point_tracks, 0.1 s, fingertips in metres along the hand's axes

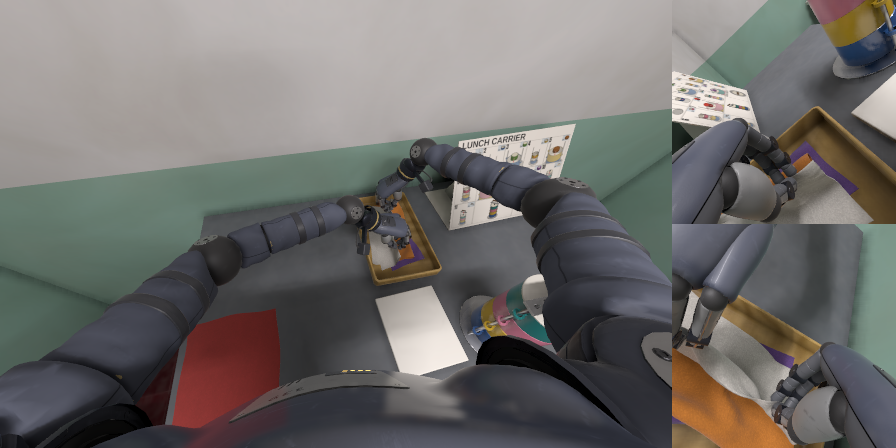R 187 -56 774, 25 56 79, -97 18 18, 0, tips 15 44 122, 21 55 126, 4 53 124, -12 49 122, -28 51 109. L 183 65 683, 24 55 80, -97 18 17, 0, tips 16 -44 122, 21 -58 125, 4 -58 125, -13 -53 122, -28 -56 109. Base. Head -9 54. Camera 666, 0 -58 -81
0: (386.8, 182.4, 0.679)
1: (391.9, 206.2, 0.772)
2: (386.1, 207.4, 0.776)
3 thumb: (0.015, 0.044, 0.122)
4 index: (0.021, 0.055, 0.126)
5 middle: (0.004, 0.053, 0.124)
6 ring: (-0.012, 0.049, 0.122)
7 little: (-0.028, 0.051, 0.109)
10: (393.4, 222.7, 0.588)
11: (391.5, 245.0, 0.685)
12: (398.2, 243.9, 0.682)
13 thumb: (0.016, -0.044, 0.122)
14 index: (0.021, -0.058, 0.125)
15 middle: (0.004, -0.058, 0.125)
16 ring: (-0.013, -0.053, 0.122)
17 little: (-0.028, -0.056, 0.109)
base: (0.000, 0.000, 0.000)
head: (-0.150, 0.949)

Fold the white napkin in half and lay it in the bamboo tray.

0: (383.5, 180.6, 0.670)
1: (389.1, 205.1, 0.763)
2: (383.1, 206.2, 0.766)
3 thumb: (0.017, 0.054, 0.118)
4 index: (0.021, 0.045, 0.122)
5 middle: (0.004, 0.050, 0.123)
10: (389.0, 220.3, 0.577)
11: (387.8, 243.4, 0.675)
12: (394.5, 242.4, 0.671)
13 thumb: (0.016, -0.052, 0.118)
14 index: (0.020, -0.051, 0.123)
15 middle: (0.004, -0.054, 0.124)
17 little: (-0.027, -0.056, 0.109)
head: (-0.150, 0.947)
